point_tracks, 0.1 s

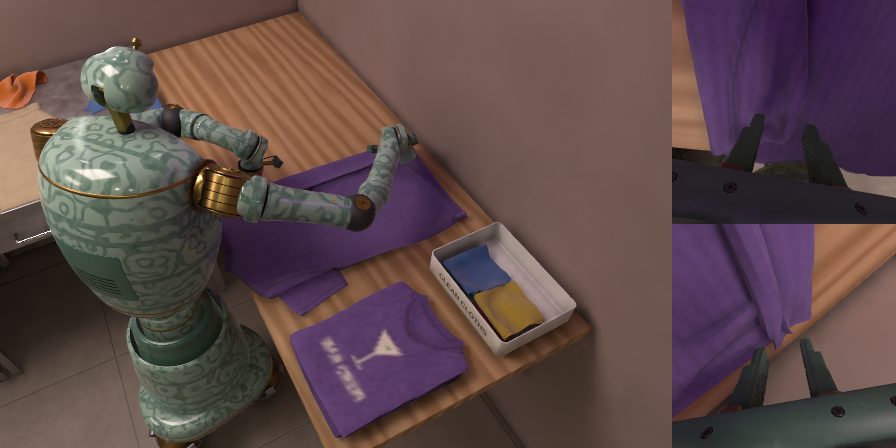R 227 -238 1676, 33 -4 94, -38 -92 10, 34. L -249 -50 1542, -14 71 69, 36 68 -63, 40. Base. Camera 1984, -3 -64 -77
0: (399.5, 142.4, 1.563)
1: (411.3, 154.2, 1.674)
2: (404.5, 138.6, 1.679)
10: (249.2, 172.7, 1.459)
11: (250.6, 212.4, 1.523)
12: (245.1, 198.5, 1.561)
base: (0.000, 0.000, 0.000)

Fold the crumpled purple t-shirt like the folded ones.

0: (399.0, 139.8, 1.543)
1: (411.1, 152.6, 1.653)
2: (403.8, 135.6, 1.659)
10: (248.7, 166.0, 1.448)
11: (250.4, 207.0, 1.509)
12: (244.6, 192.7, 1.549)
